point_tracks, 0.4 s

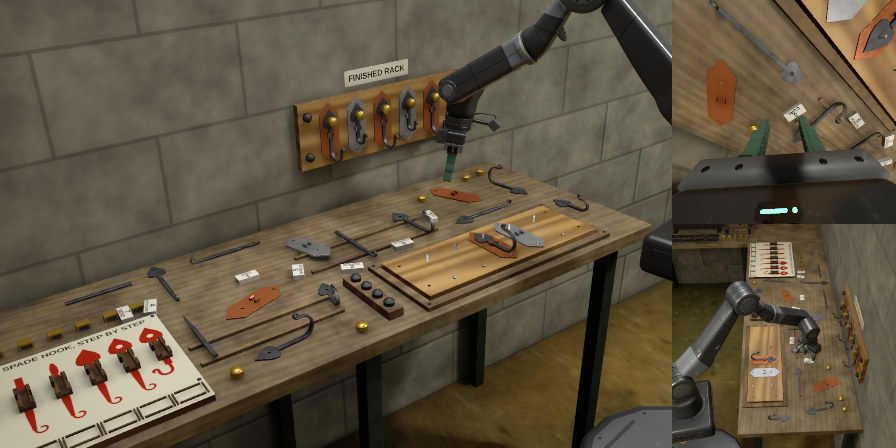R 283 -127 1751, -12 91 40, -22 37 -90, 42. Base. Camera 1572, -5 -90 -43
0: (456.6, 126.5, 1.703)
1: (448.7, 168.9, 1.779)
2: (446.8, 176.4, 1.723)
base: (0.000, 0.000, 0.000)

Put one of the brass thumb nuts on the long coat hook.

0: (439.2, 132.0, 1.799)
1: (425.3, 171.1, 1.874)
2: (430.7, 179.3, 1.818)
